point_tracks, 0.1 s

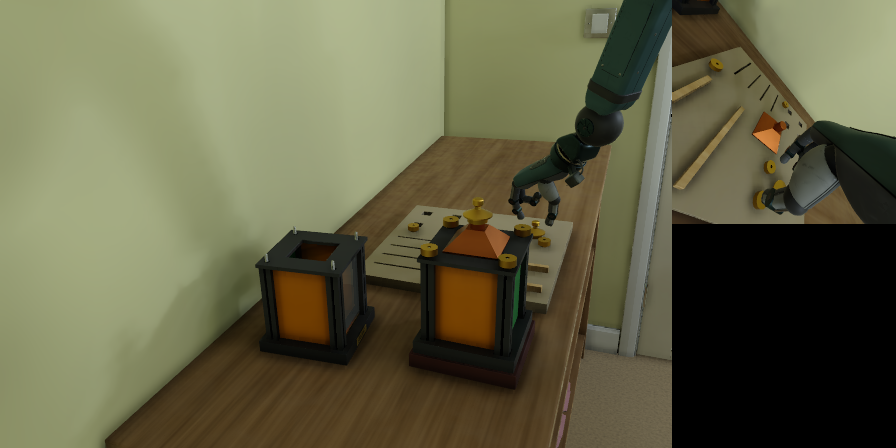R 389 -15 1217, 20 82 54, -76 -21 61, 26, tips 15 18 124, 15 75 126, 6 44 74. Base. Camera 1353, -6 -92 -38
0: (531.4, 162.1, 1.153)
1: (545.0, 217.9, 1.203)
2: (522.3, 213.1, 1.231)
3: (0.015, 0.018, 0.124)
4: (0.015, 0.075, 0.126)
5: (0.006, 0.044, 0.074)
base: (0.000, 0.000, 0.000)

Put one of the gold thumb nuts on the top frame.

0: (541.3, 170.4, 1.175)
1: (555.1, 224.4, 1.226)
2: (532.7, 219.3, 1.255)
5: (0.006, 0.044, 0.075)
